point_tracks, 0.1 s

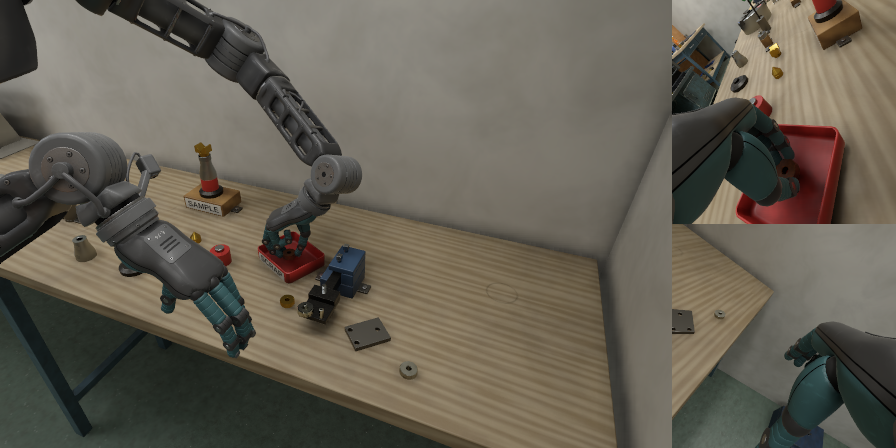R -161 117 540, 1 83 56, 92 22 -34, 96, tips 15 -12 123, 21 106 124, 4 106 125, -13 107 122. L -99 56 933, 1 83 56, 99 7 -12, 21, tips 15 -29 124, 23 -64 125, 6 -66 125, -10 -43 56. Base. Camera 597, -1 -83 -56
0: (185.1, 238.9, 0.473)
1: (167.5, 304.4, 0.560)
2: (244.2, 331.6, 0.521)
3: (0.015, -0.012, 0.123)
4: (0.021, 0.106, 0.124)
5: (0.004, 0.106, 0.125)
6: (-0.013, 0.107, 0.122)
10: (284.7, 200.9, 0.866)
11: (298.1, 249.9, 0.930)
12: (279.5, 248.5, 0.935)
13: (0.015, -0.029, 0.124)
14: (0.023, -0.064, 0.125)
15: (0.006, -0.066, 0.125)
16: (-0.010, -0.043, 0.056)
base: (0.000, 0.000, 0.000)

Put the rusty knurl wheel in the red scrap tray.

0: (185.1, 238.9, 0.473)
1: (167.5, 304.4, 0.560)
2: (244.3, 331.6, 0.521)
10: (285.1, 206.5, 0.873)
11: (295.0, 254.5, 0.939)
12: (283.3, 253.6, 0.942)
13: (0.016, -0.042, 0.121)
14: (0.023, -0.059, 0.123)
15: (0.006, -0.059, 0.123)
